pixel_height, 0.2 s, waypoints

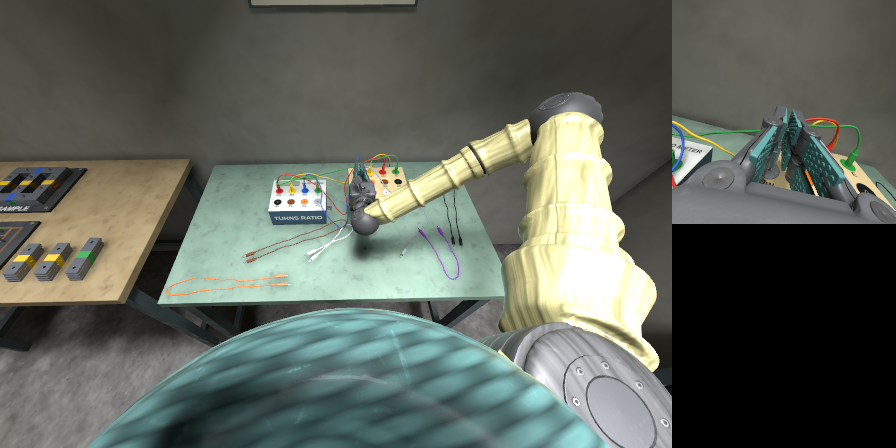R 83 590 684, -2 1 100, 100 0 2, 6. Base. Head -16 53. Camera 809, 0 80 60, 100 0 0

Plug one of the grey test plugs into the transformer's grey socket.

R358170216500500500494 B500500500 E500500
